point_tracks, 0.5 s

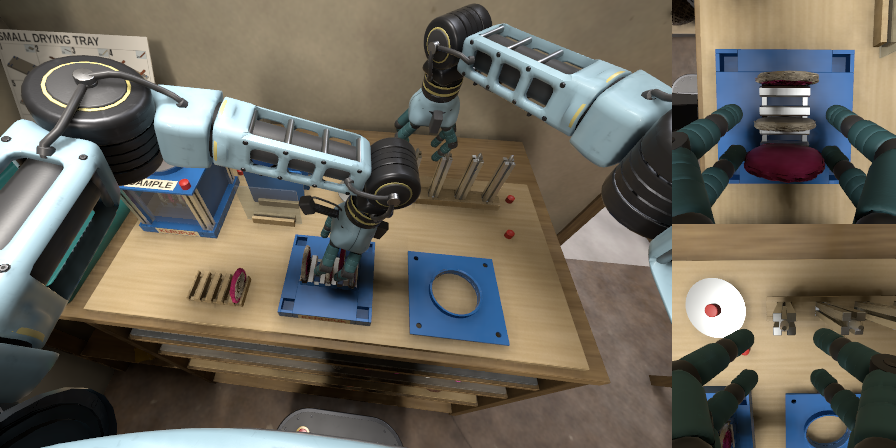R 172 -156 619, 2 47 88, 99 9 -7, 43, tips 19 -30 131, 19 30 131, -19 30 131, -19 -30 131. L -7 53 551, -34 52 78, 12 -80 58, 62, tips 19 39 131, 19 -39 131, -19 -39 131, -19 40 131. Base. Head 7 54. Camera 1463, 0 -59 -81
0: (435.9, 97.0, 0.513)
1: (404.0, 145.1, 0.621)
2: (435.6, 147.5, 0.616)
3: (0.019, -0.030, 0.131)
4: (0.019, 0.030, 0.131)
5: (-0.019, 0.030, 0.131)
6: (-0.019, -0.030, 0.131)
10: (357.8, 216.7, 0.456)
11: (334.0, 233.5, 0.574)
12: (328.3, 272.5, 0.527)
13: (0.019, 0.039, 0.131)
14: (0.019, -0.039, 0.131)
15: (-0.019, -0.039, 0.131)
16: (-0.019, 0.040, 0.131)
base: (0.000, 0.000, 0.000)
head: (0.126, 0.942)

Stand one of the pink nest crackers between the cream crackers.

0: (435.8, 97.0, 0.513)
1: (403.8, 145.1, 0.621)
2: (435.7, 147.5, 0.616)
3: (0.019, -0.031, 0.131)
10: (356.5, 232.4, 0.490)
11: (334.8, 245.2, 0.608)
12: (329.5, 283.0, 0.561)
15: (-0.019, -0.030, 0.130)
16: (-0.019, 0.031, 0.131)
